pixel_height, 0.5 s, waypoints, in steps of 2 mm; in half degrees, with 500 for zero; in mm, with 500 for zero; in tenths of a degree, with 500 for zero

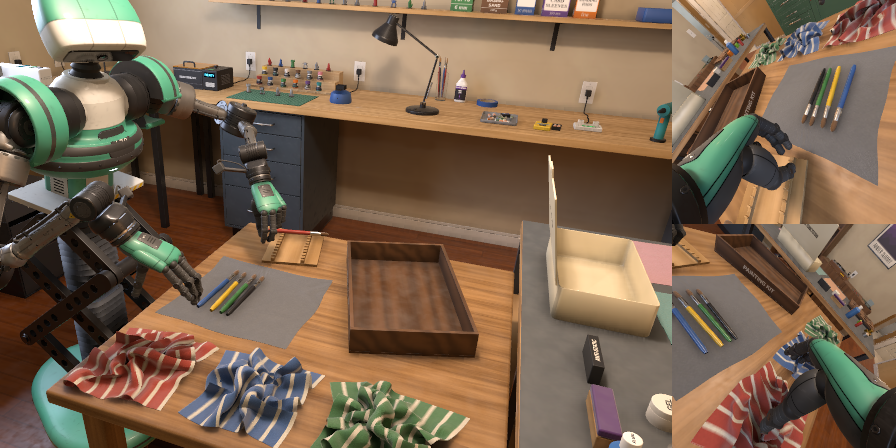R -306 554 858, 1 100 1, 100 -1 1, 96, tips 15 -12 123, 21 106 124, 4 106 125, -13 107 122, -28 104 102. L -166 607 1228, -1 100 -1, -51 0 86, 19, tips 14 -30 124, 23 -64 125, 7 -63 125, -10 -40 66, -21 -39 59. Base. Camera 1425, 2 42 91, 100 -4 0

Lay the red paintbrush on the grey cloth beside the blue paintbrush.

R166291436 L297218406499568499499t500500500i500500500m500501500r500500500l500500500 B500500500
